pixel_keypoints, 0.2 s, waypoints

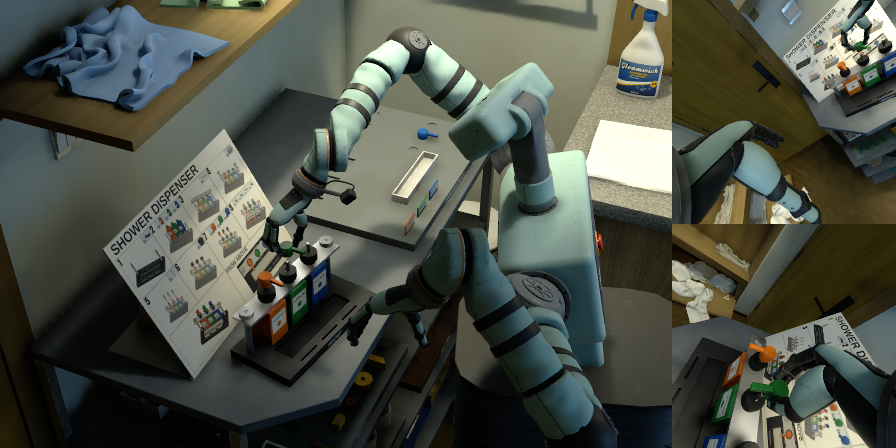R -90 41 1811, 2 79 62, -91 27 -32, 18, tips 11 25 104, 21 54 104, 7 57 105. L 78 168 1435, 2 79 61, 99 7 -13, 81, tips 13 10 103, 18 -89 104, 3 -90 105. Base. Camera 1329, -2 -79 -61

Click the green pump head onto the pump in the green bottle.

R448455502456530500444536503t507531485i497486495m497482491 L553577500 B500500500
